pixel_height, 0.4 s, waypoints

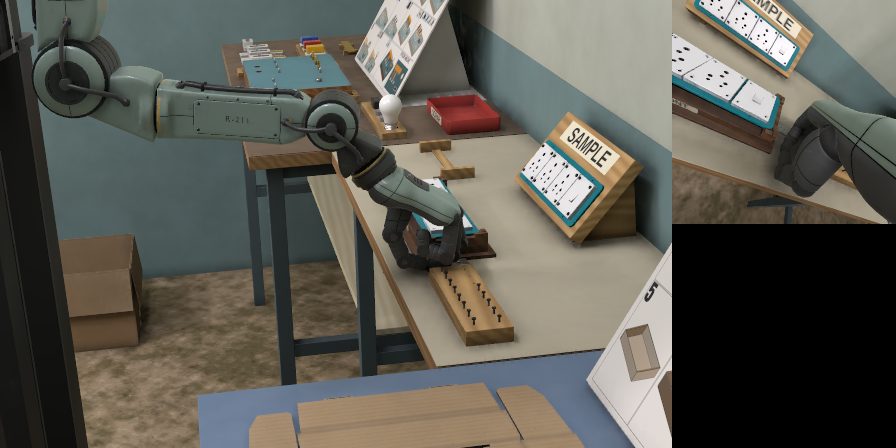R 102 618 1424, 0 100 0, 100 0 -4, 0, tips 22 47 129, 25 64 131, 8 52 83, -14 49 74. Base. Camera 619, -2 36 93, 100 4 0

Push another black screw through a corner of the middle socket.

R427261014t500503499i500497499m500500500r500500500 B500500500
